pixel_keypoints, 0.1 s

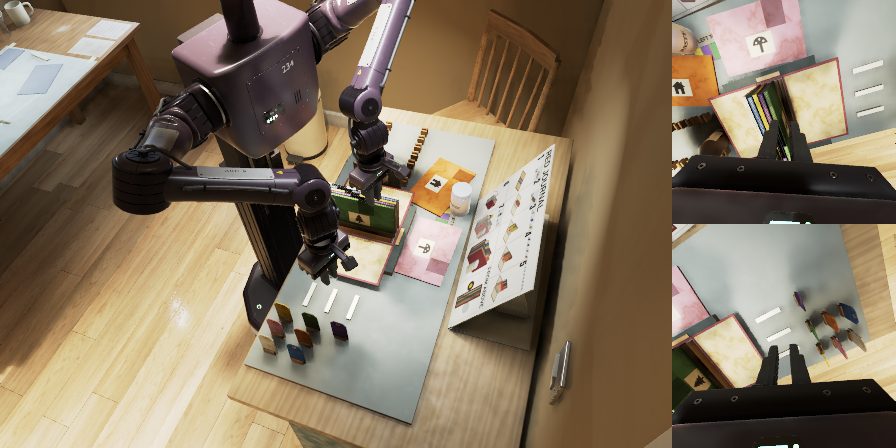R -14 117 1165, 10 61 79, -69 61 -39, 14. L 95 -65 1290, 10 61 79, -69 61 -39, 14. Base. Camera 1185, -10 -61 -79

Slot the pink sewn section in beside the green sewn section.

R486530500498569500488583500 L537410497536464500542457496 B500500500
